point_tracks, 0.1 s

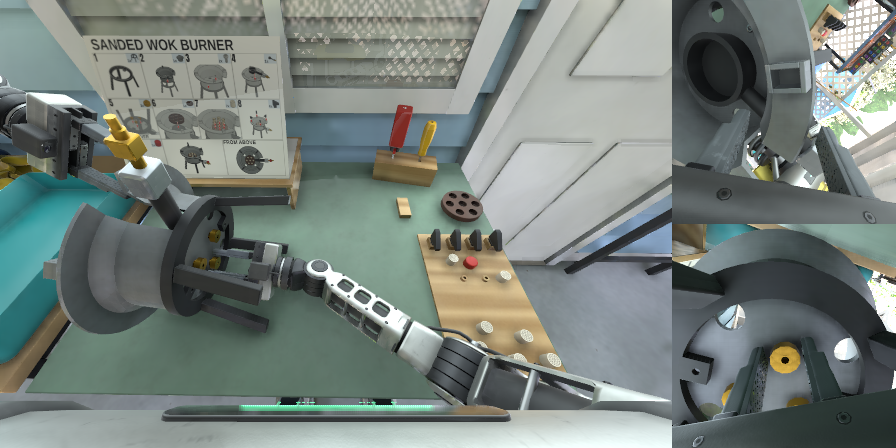R -244 80 461, -99 -16 -6, -15 98 -12, 32. L -331 -81 356, 84 50 19, 53 -74 -40, 63. Base. Head 0 52. Camera 496, 0 -62 -79
0: (275.0, 270.4, 0.468)
1: (219.4, 249.1, 0.465)
2: (213.9, 274.6, 0.458)
10: (44.8, 128.2, 0.333)
11: (131.6, 149.5, 0.340)
12: (123.1, 192.9, 0.373)
base: (0.000, 0.000, 0.000)
head: (0.000, 0.908)

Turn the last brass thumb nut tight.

0: (274.9, 270.3, 0.467)
1: (216.3, 250.6, 0.452)
2: (216.9, 272.4, 0.471)
10: (44.9, 128.3, 0.334)
11: (131.6, 149.6, 0.340)
12: (123.2, 193.0, 0.373)
head: (0.002, 0.906)
